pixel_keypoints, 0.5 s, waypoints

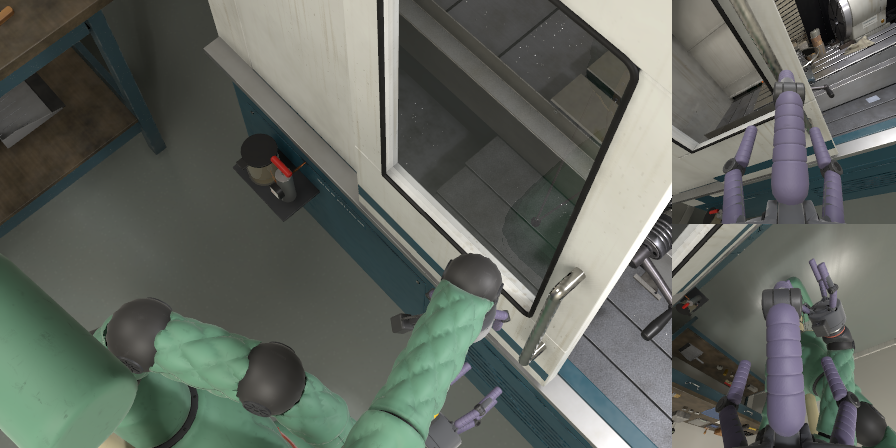R 190 170 1474, 5 38 92, 66 68 -32, 102. L 250 275 1617, 75 -62 22, 66 68 -32, 76. Camera 2778, -6 -38 -92

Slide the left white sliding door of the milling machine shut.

done
